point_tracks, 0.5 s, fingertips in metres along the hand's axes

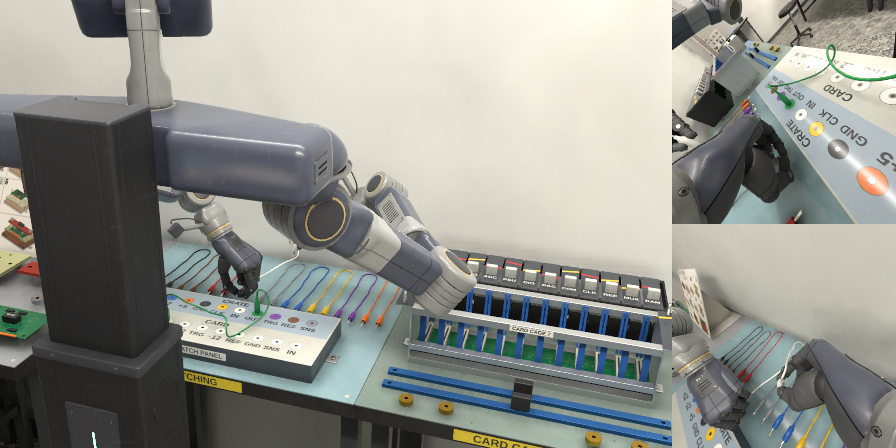R -79 36 1582, -75 66 6, -13 -24 96, 0, tips 9 37 123, 17 55 126, 7 45 63, -10 43 56, -22 42 51. L -205 156 1561, 0 92 40, -86 -21 46, 0, tips 18 -38 105, 19 -52 107, 6 -44 67, -10 -41 60, -21 -40 54. Base. Camera 787, 1 -92 -39
0: (340.1, 203.0, 1.575)
1: (298.8, 240.9, 1.573)
2: (298.1, 238.5, 1.592)
3 thumb: (0.009, 0.037, 0.123)
4 index: (0.017, 0.055, 0.126)
5 middle: (0.007, 0.045, 0.063)
6 ring: (-0.010, 0.043, 0.056)
7 little: (-0.022, 0.042, 0.051)
10: (236.3, 245.2, 1.514)
11: (235.3, 295.0, 1.566)
12: (242.8, 297.4, 1.557)
13 thumb: (0.018, -0.038, 0.105)
14 index: (0.019, -0.052, 0.107)
15 middle: (0.006, -0.044, 0.067)
16 ring: (-0.010, -0.041, 0.060)
17 little: (-0.021, -0.040, 0.054)
base: (0.000, 0.000, 0.000)

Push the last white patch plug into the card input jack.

0: (331.1, 193.9, 1.550)
1: (291.7, 235.0, 1.548)
2: (290.8, 232.6, 1.567)
3 thumb: (0.018, 0.065, 0.111)
4 index: (0.022, 0.025, 0.110)
5 middle: (0.006, 0.045, 0.063)
6 ring: (-0.011, 0.043, 0.056)
7 little: (-0.021, 0.041, 0.051)
10: (218.3, 226.6, 1.504)
11: (228.3, 272.0, 1.574)
12: (234.3, 274.9, 1.561)
13 thumb: (0.018, -0.044, 0.103)
14 index: (0.020, -0.047, 0.104)
15 middle: (0.006, -0.044, 0.065)
16 ring: (-0.010, -0.042, 0.058)
17 little: (-0.021, -0.041, 0.053)
